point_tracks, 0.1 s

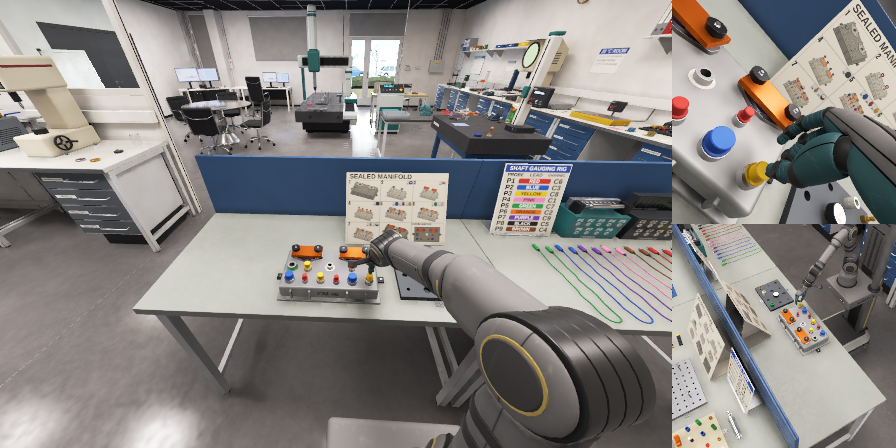R 106 141 687, 0 81 59, 4 -59 81, 10, tips 13 35 105, 20 73 105, 6 42 106. Base. Camera 639, 0 -81 -59
0: (373.6, 238.9, 0.616)
1: (370.0, 272.6, 0.675)
2: (369.2, 265.3, 0.699)
3: (0.013, 0.035, 0.105)
4: (0.020, 0.073, 0.105)
5: (0.006, 0.042, 0.106)
base: (0.000, 0.000, 0.000)

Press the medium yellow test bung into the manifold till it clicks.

0: (373.2, 239.4, 0.618)
1: (369.7, 272.7, 0.677)
2: (368.9, 265.8, 0.700)
3: (0.012, 0.034, 0.105)
4: (0.020, 0.068, 0.105)
5: (0.005, 0.041, 0.106)
